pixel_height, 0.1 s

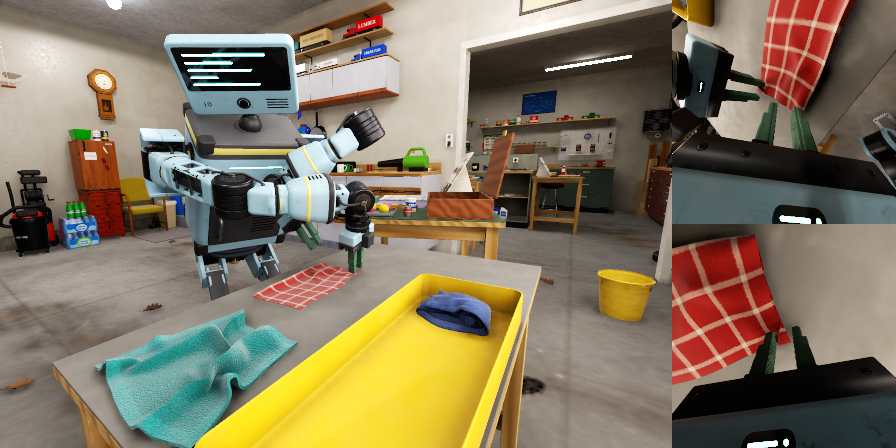R 50 282 873, -3 96 26, 56 -20 80, 24. L -68 223 912, 54 79 -29, -70 61 37, 20. Base. Camera 302, 0 18 98, 100 2 0

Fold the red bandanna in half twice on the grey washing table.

R354260035500500500500 L314242079 B500500500
